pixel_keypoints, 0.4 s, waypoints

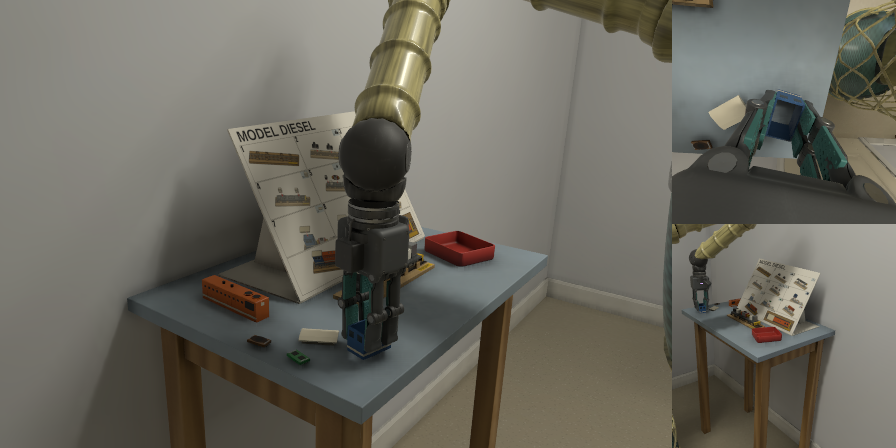R 45 137 751, -1 95 30, 64 24 -73, 31. Camera 395, 1 -95 -30

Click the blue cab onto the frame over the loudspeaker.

R534466557522582548543595561
